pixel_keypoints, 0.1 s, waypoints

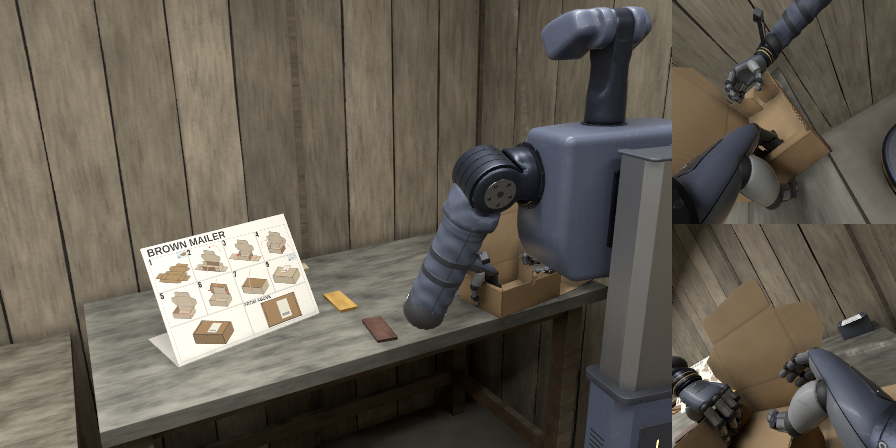R 576 113 1694, -92 34 -18, -35 -58 73, 48, tips 15 15 124, 21 78 125, 4 79 125, -12 78 121, -27 82 109. L 410 209 1607, 5 95 30, -87 19 -46, 36, tips 15 -23 124, 21 -74 125, 4 -73 125, -13 -72 122, -28 -74 109. Base. Camera 1522, -4 -95 -30

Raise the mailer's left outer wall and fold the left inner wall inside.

R728540503703573499687549504t498499500i500499500m500501500r496494499l498501499 L647550503637615502654607504t500502500i500501500m500498500r500498500l500498500 B500500500
